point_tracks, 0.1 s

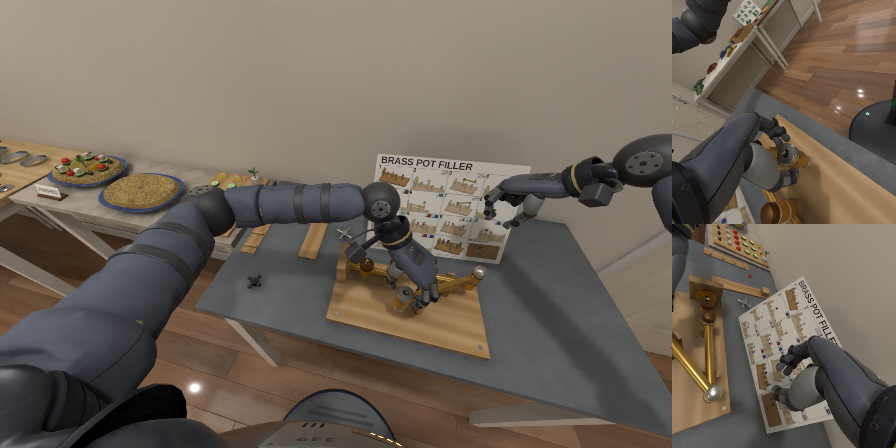R 375 -12 512, 0 68 73, -59 -59 55, 22, tips 15 29 124, 23 66 126, 7 65 125, -10 40 66, -22 39 60. L 151 149 489, 1 68 73, -79 -44 42, 42, tips 15 -18 124, 24 -75 125, 7 -76 125, -10 -41 63, -21 -39 58. Base. Camera 610, 0 -68 -73
0: (533.2, 173.5, 0.424)
1: (508.4, 223.1, 0.500)
2: (490.2, 212.5, 0.523)
3: (0.015, 0.029, 0.124)
4: (0.023, 0.066, 0.126)
5: (0.007, 0.065, 0.125)
6: (-0.010, 0.040, 0.066)
7: (-0.022, 0.039, 0.060)
10: (419.1, 260.6, 0.401)
11: (391.5, 283.4, 0.502)
12: (417.8, 299.6, 0.476)
13: (0.015, -0.018, 0.124)
14: (0.024, -0.075, 0.125)
15: (0.007, -0.076, 0.125)
16: (-0.010, -0.041, 0.063)
17: (-0.021, -0.039, 0.058)
base: (0.000, 0.000, 0.000)

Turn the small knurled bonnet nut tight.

0: (533.1, 173.5, 0.424)
1: (508.3, 223.1, 0.500)
2: (490.1, 212.4, 0.523)
3: (0.015, 0.028, 0.124)
5: (0.007, 0.066, 0.125)
10: (421.3, 255.2, 0.389)
11: (392.7, 279.7, 0.490)
12: (419.4, 296.0, 0.464)
13: (0.015, -0.019, 0.124)
14: (0.023, -0.075, 0.124)
16: (-0.010, -0.041, 0.064)
17: (-0.021, -0.039, 0.059)
